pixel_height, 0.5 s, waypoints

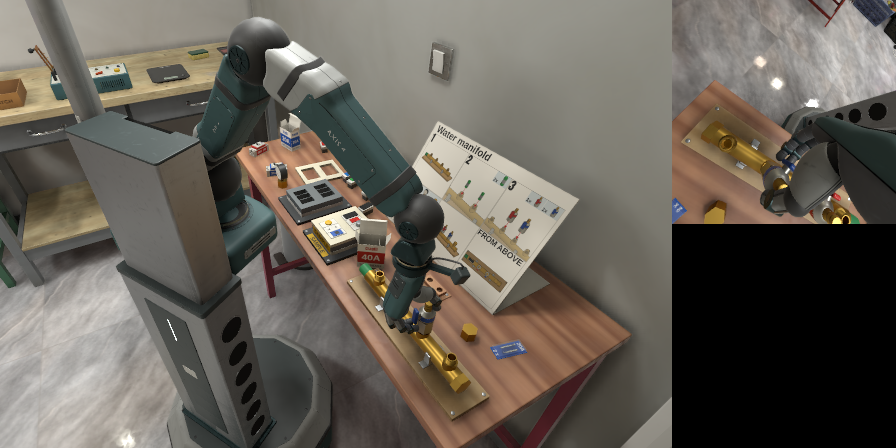R 160 612 484, 56 80 21, -75 60 -28, 42, tips 15 16 124, 21 72 125, 4 74 125. Base. Camera 721, 0 62 78, 100 1 0

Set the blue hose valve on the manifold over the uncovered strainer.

R421316108500506500508t500495500i500504500m500505500 B500500500
